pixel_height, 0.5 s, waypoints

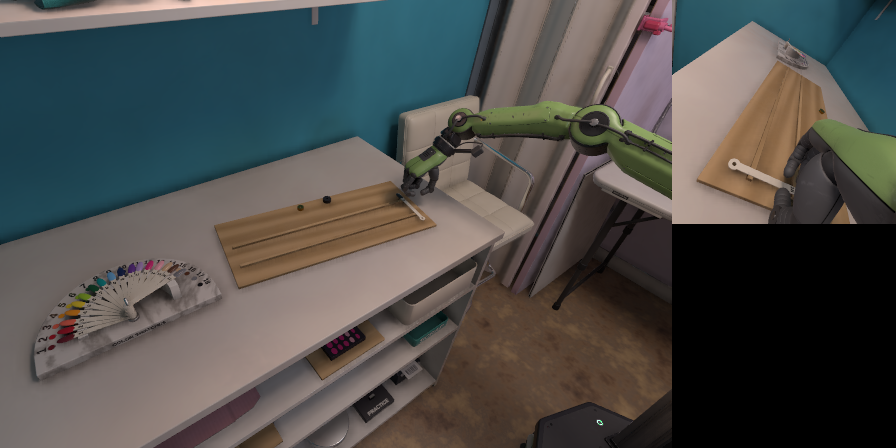R 252 615 876, -1 100 -4, -95 -2 -30, 6, tips 17 31 107, 18 62 108, 6 43 74, -10 40 66. Base. Camera 659, 3 64 77, 100 -4 0

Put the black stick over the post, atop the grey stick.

R416195044500500500500t500500500i500500500m500500500r500500500 B515500503
